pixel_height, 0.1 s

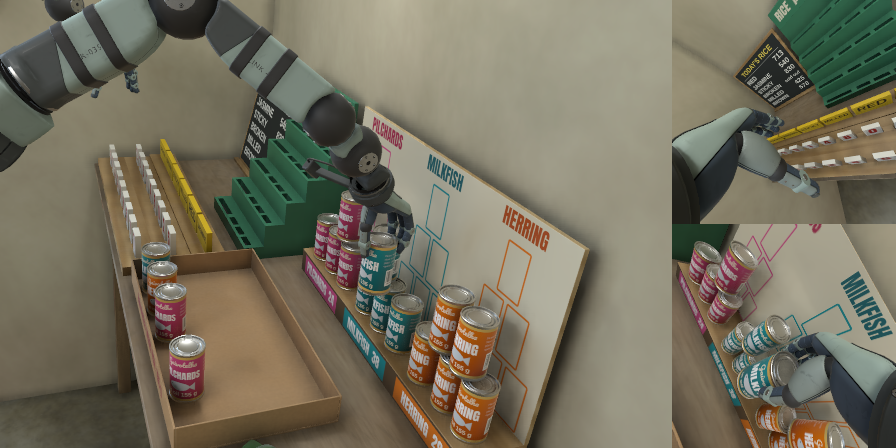R 117 440 883, 0 100 -1, 72 1 69, 45, tips 13 10 105, 17 68 105, 3 69 105, -11 63 102. L -436 362 1344, 0 100 0, -61 0 -79, 81, tips 13 10 103, 18 -89 104, 3 -89 105, -11 -90 102. Base. Camera 669, 5 42 91, 99 -11 0

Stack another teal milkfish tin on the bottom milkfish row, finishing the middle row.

R391246226500502500485t501524495i500486498m500491498r500497499 L115090307 B500500500
